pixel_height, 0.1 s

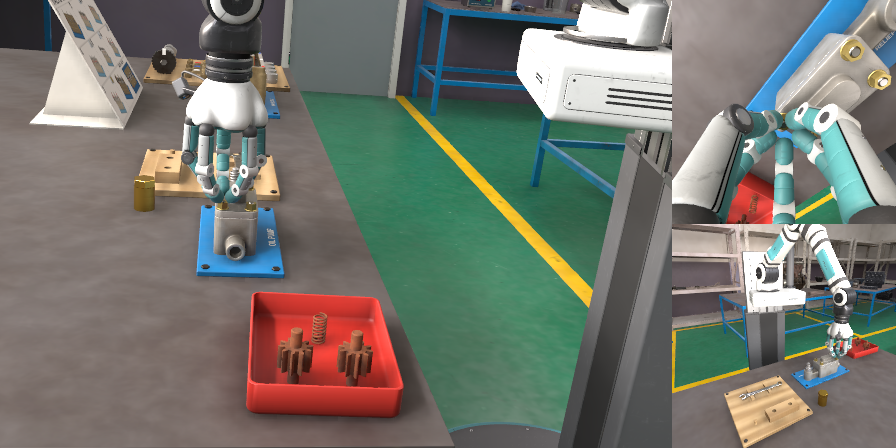R -119 341 1012, 0 100 0, 99 0 -13, 15, tips 0 -16 147, 15 -5 146, 10 13 147, -9 13 146, -15 -4 147. Camera 441, 3 35 94, 100 -9 0

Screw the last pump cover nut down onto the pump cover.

R223190097500500500497t500504500i497501500m498498500r501498500l503501500
